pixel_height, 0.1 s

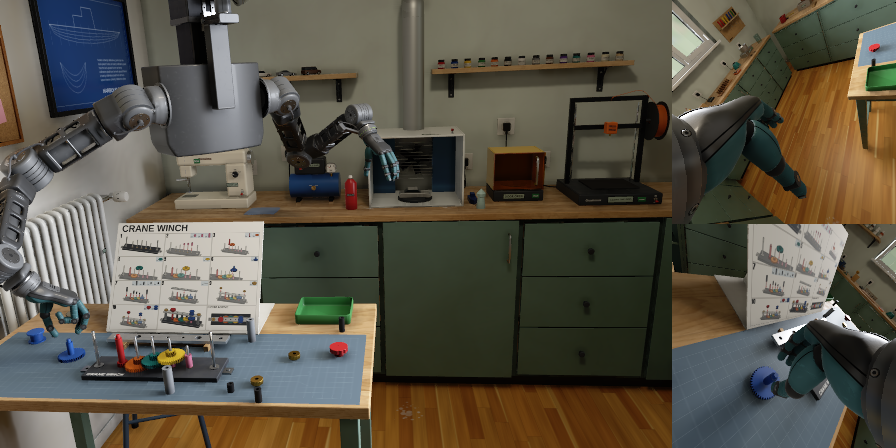R -688 586 1201, -1 100 0, 91 1 42, 36, tips 15 22 125, 24 72 126, 6 72 125, -10 40 66. L 124 351 1780, 0 100 0, -63 0 78, 96, tips 15 12 123, 21 -106 124, 4 -106 125, -13 -107 122. Base. Camera 660, -1 28 96, 100 5 0

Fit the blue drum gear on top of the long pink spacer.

R065331067500500500501m500500500r500500499 L377174309 B500500500
